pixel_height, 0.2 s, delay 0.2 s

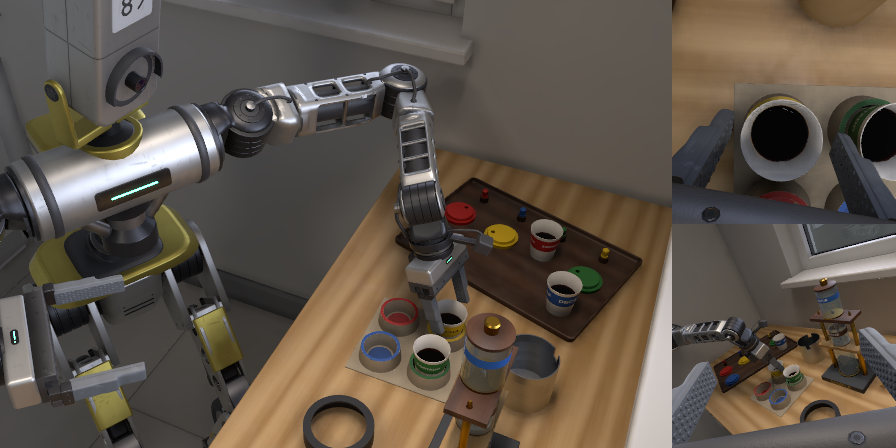R -232 635 573, 93 7 37, 35 14 -92, 110. L 187 955 897, 27 94 -19, -59 0 -81, 74. Base. Camera 1025, 0 65 76, 100 0 0

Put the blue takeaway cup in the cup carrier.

R122326389 L474283118500492501500 B500500500
